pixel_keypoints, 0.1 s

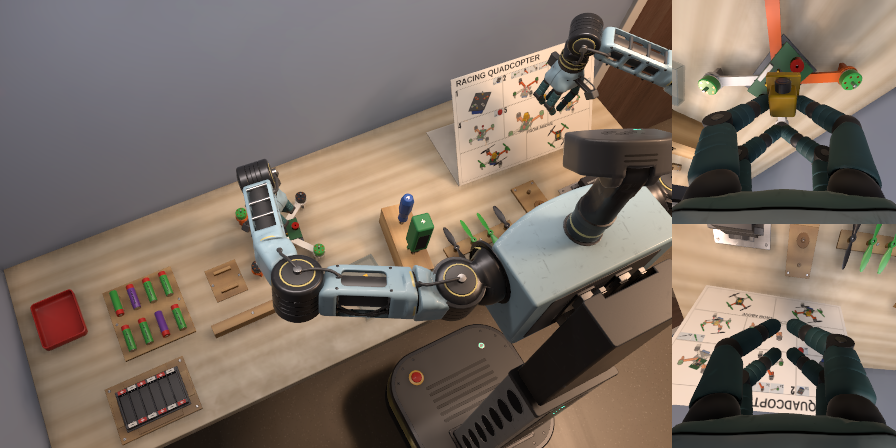R 511 -287 1549, -3 48 88, -84 46 -28, 5, tips 19 -11 131, 19 10 131, -19 10 131, -19 -11 131. L -145 -25 1554, 9 32 94, -87 -44 23, 20, tips 18 17 130, 19 -19 131, -19 -8 129, -19 2 128. Base. Camera 1477, 3 -48 -88

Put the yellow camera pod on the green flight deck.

R730267500718314501708323499t500500500i500500500m500500501r500500501 L432454506442479504448491503t500484494i500526488m500519490r500482489 B500500500
